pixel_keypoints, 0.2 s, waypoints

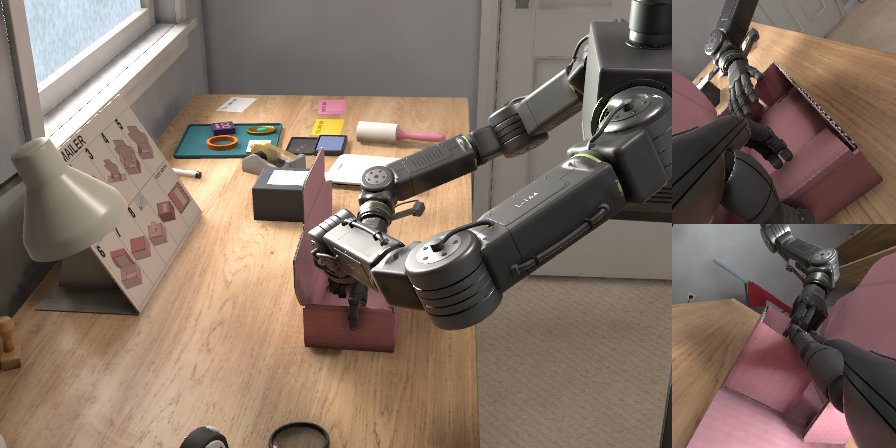R 74 99 1725, 6 99 -10, -32 -8 -94, 24, tips 46 88 62, 22 120 82, 4 129 86, -14 121 82, -33 103 72. L 32 143 1539, 2 91 41, -14 41 -90, 47, tips 12 -7 104, 20 -66 105, 5 -67 105, -8 -34 51, -18 -34 46. Base. Camera 1590, -2 -90 -43

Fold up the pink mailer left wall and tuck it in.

R535489502544587500537587503t500500501i500500500m500500500r500500500l499497503 L517532501516643506520621496t500483499i499507500m500507499r500500501l500500501 B500500500
